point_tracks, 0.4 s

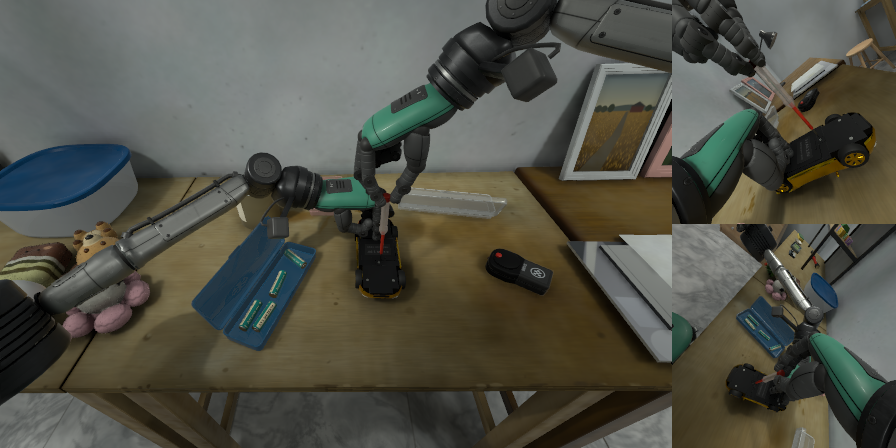R 69 -39 394, 5 74 67, -99 -5 12, 3, tips 15 37 124, 23 56 125, 6 55 125, -10 43 56, -22 42 51. L 76 16 522, 49 61 62, -87 41 29, 0, tips 21 -44 80, 19 -40 121, 6 -44 75, -10 -40 66, -22 -38 60. Base. Head 5 25. Camera 416, -2 -74 -67
0: (394.8, 101.5, 0.314)
1: (395.6, 193.6, 0.392)
2: (378.1, 193.1, 0.395)
3: (0.015, 0.037, 0.124)
4: (0.023, 0.056, 0.125)
5: (0.006, 0.055, 0.125)
6: (-0.010, 0.043, 0.056)
7: (-0.022, 0.042, 0.051)
10: (346.2, 185.1, 0.448)
11: (373.1, 234.4, 0.525)
12: (383.4, 229.9, 0.519)
13: (0.021, -0.044, 0.080)
14: (0.019, -0.040, 0.121)
15: (0.006, -0.044, 0.075)
16: (-0.010, -0.040, 0.066)
17: (-0.022, -0.038, 0.060)
base: (0.000, 0.000, 0.000)
head: (0.081, 0.429)

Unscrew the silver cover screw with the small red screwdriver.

0: (394.9, 101.7, 0.312)
1: (391.7, 197.6, 0.386)
2: (380.9, 190.9, 0.398)
3: (0.017, 0.049, 0.120)
4: (0.022, 0.047, 0.122)
5: (0.006, 0.051, 0.123)
7: (-0.021, 0.042, 0.051)
10: (346.7, 187.6, 0.451)
11: (373.2, 236.4, 0.528)
12: (383.5, 231.9, 0.522)
13: (0.022, -0.044, 0.081)
14: (0.018, -0.042, 0.122)
16: (-0.010, -0.040, 0.067)
head: (0.078, 0.429)
